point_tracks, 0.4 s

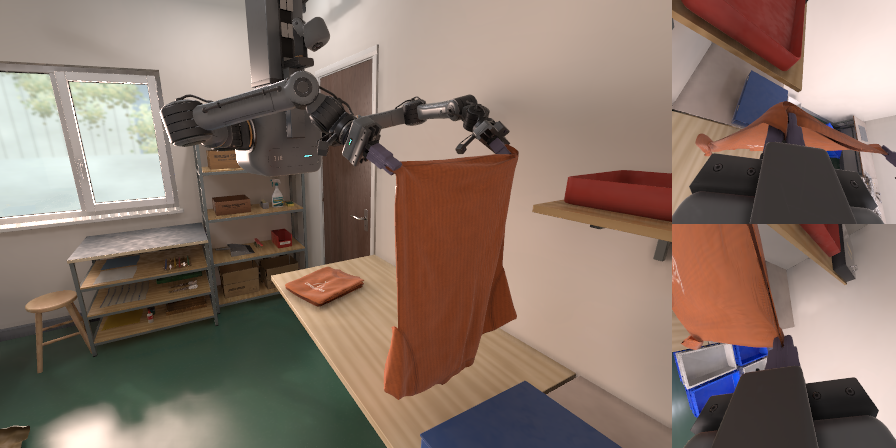R 123 -124 704, 69 65 -33, 26 -64 -72, 3. L 474 -188 906, 12 72 -68, -80 -34 -50, 7. Base. Camera 1587, -2 -96 -27
0: (352.9, 134.8, 0.744)
1: (390.0, 169.7, 0.712)
2: (394.1, 161.6, 0.696)
10: (486.8, 132.4, 0.988)
11: (502.9, 153.4, 0.900)
12: (508.1, 157.7, 0.913)
base: (0.000, 0.000, 0.000)

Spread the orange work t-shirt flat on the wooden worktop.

0: (369.5, 141.3, 0.743)
1: (406.8, 176.1, 0.706)
2: (410.5, 169.0, 0.692)
10: (503.6, 137.3, 0.965)
11: (524.9, 159.7, 0.878)
12: (528.5, 162.7, 0.889)
